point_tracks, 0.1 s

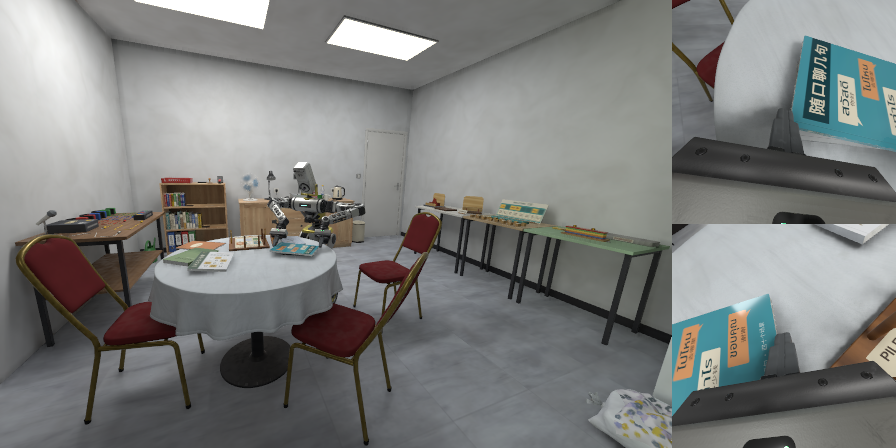R -410 139 1713, -18 77 -61, -97 -6 22, 0. L -106 146 1747, -14 79 -60, -99 -8 13, 0. Base. Camera 537, 3 -98 -20
0: (278.9, 229.7, 1.786)
1: (274.7, 244.0, 1.711)
2: (271.9, 243.8, 1.715)
10: (322.4, 230.3, 1.819)
11: (317.9, 244.4, 1.748)
12: (320.8, 244.7, 1.746)
base: (0.000, 0.000, 0.000)

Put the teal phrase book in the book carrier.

0: (280.3, 224.2, 1.792)
1: (276.8, 238.3, 1.716)
2: (274.0, 238.2, 1.720)
10: (320.5, 224.7, 1.812)
11: (314.6, 238.4, 1.742)
12: (317.5, 238.8, 1.738)
